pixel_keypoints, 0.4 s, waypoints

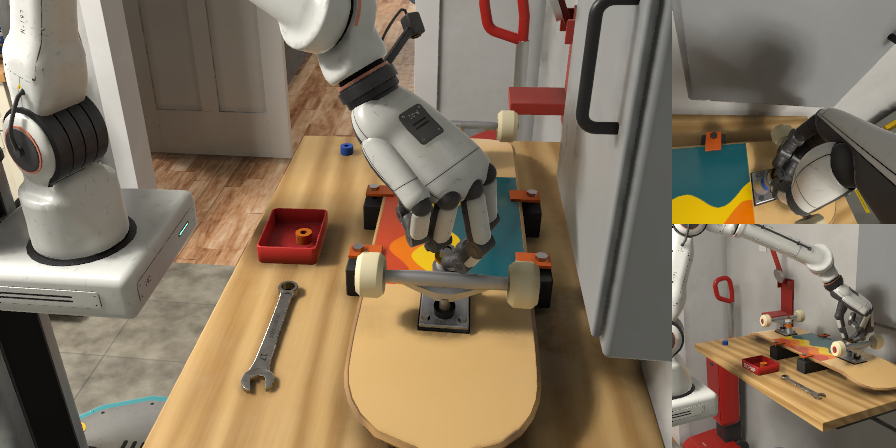R 126 23 819, 11 77 63, 69 40 -60, 13, tips 21 49 176, 33 84 177, 7 85 177, -14 61 79, -31 59 72. Base. Camera 573, -4 -87 -50

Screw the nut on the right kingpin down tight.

R604402496593524496623534501t500499500i500500500m500501500r500500500l501500500 B500500500
